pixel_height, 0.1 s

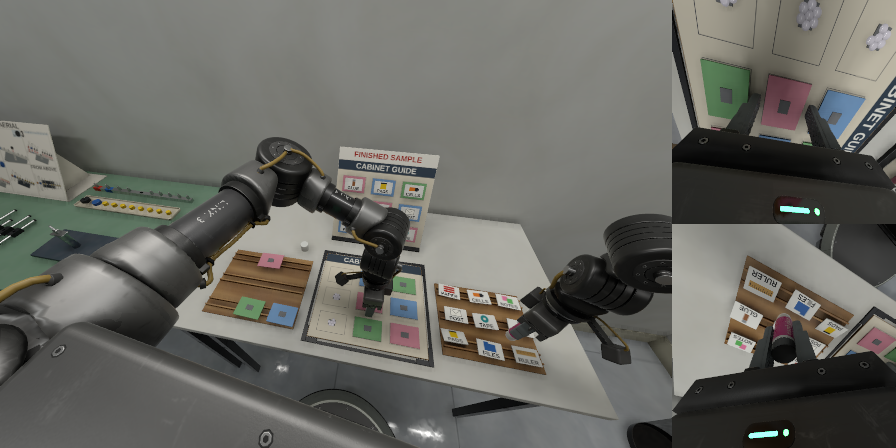R 417 531 174, 0 100 0, -87 0 -48, 25. L 97 622 281, 0 100 0, 17 0 98, 63. Base. Head 16 47. Camera 636, 0 73 68, 100 0 0

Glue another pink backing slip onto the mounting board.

R521328105500500500475 L370300024499500499500
